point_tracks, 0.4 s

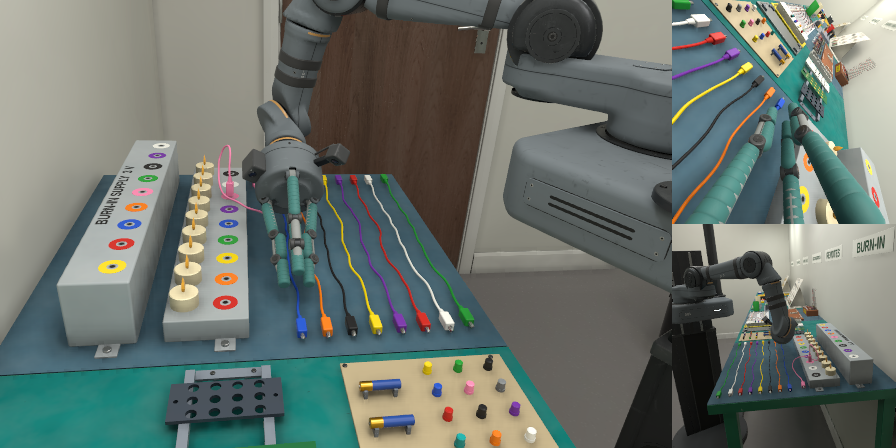R -51 63 702, 11 78 -62, 14 -63 -77, 22. Base. Camera 415, 6 -90 -44
0: (289.9, 201.7, 0.776)
1: (294.5, 280.7, 0.718)
2: (297.2, 262.7, 0.686)
base: (0.000, 0.000, 0.000)

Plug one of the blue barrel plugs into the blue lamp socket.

0: (292.4, 217.5, 0.748)
1: (297.3, 301.4, 0.691)
2: (299.8, 284.0, 0.659)
